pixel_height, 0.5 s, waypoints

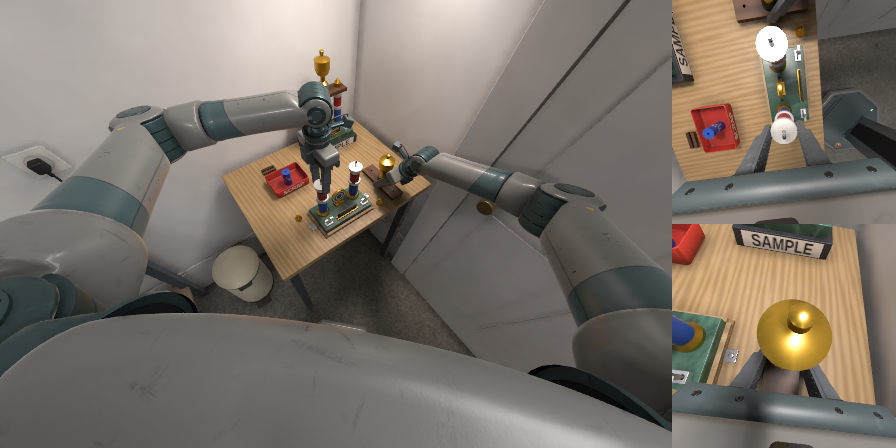R 190 710 623, -31 85 43, 81 0 58, 57. L -47 543 461, -1 100 0, 58 0 -81, 45. Base. Camera 729, 0 86 51, 100 0 0

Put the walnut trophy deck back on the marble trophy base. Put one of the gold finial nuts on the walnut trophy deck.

R381179026500500500490 L320182194500500500521 B500500500
